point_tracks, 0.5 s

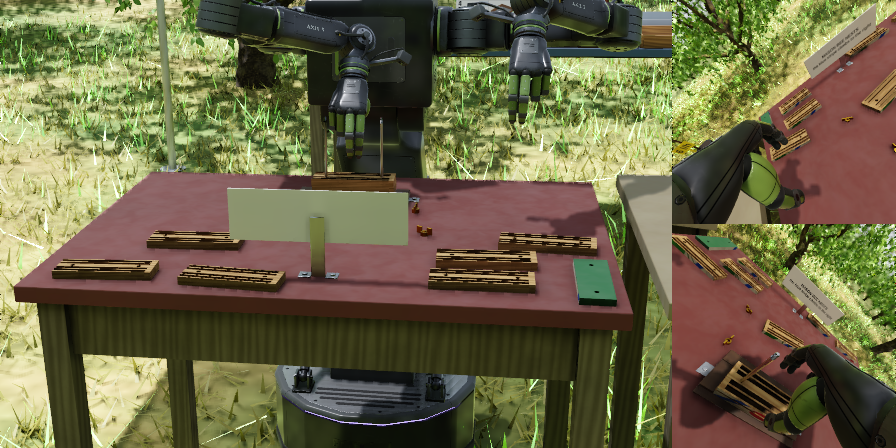R 43 -160 2007, 0 95 32, -14 32 -94, 69, tips 15 5 124, 24 89 126, 7 89 125, -10 41 65, -21 40 59. L 340 -212 1835, -1 94 34, 16 -33 93, 69, tips 15 -4 125, 24 -89 125, 6 -89 125, -10 -40 66, -21 -39 59. Base. Camera 616, -2 -95 -32
0: (356.4, 87.2, 1.968)
1: (358.6, 139.9, 2.049)
2: (353.4, 150.6, 1.965)
3: (0.015, 0.005, 0.124)
4: (0.024, 0.089, 0.126)
5: (0.007, 0.089, 0.125)
6: (-0.010, 0.041, 0.065)
7: (-0.021, 0.040, 0.059)
10: (520.8, 46.0, 1.795)
11: (516.1, 104.9, 1.877)
12: (516.6, 115.6, 1.794)
13: (0.015, -0.004, 0.125)
14: (0.024, -0.089, 0.125)
15: (0.006, -0.089, 0.125)
16: (-0.010, -0.040, 0.066)
17: (-0.021, -0.039, 0.059)
base: (0.000, 0.000, 0.000)

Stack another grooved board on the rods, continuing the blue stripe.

0: (347.0, 48.7, 1.921)
1: (349.5, 104.2, 2.002)
2: (343.9, 113.6, 1.919)
3: (0.015, 0.004, 0.125)
4: (0.024, 0.088, 0.126)
6: (-0.010, 0.040, 0.066)
7: (-0.022, 0.039, 0.059)
10: (520.9, 45.9, 1.795)
11: (516.2, 104.9, 1.877)
12: (516.8, 115.5, 1.794)
15: (0.006, -0.090, 0.125)
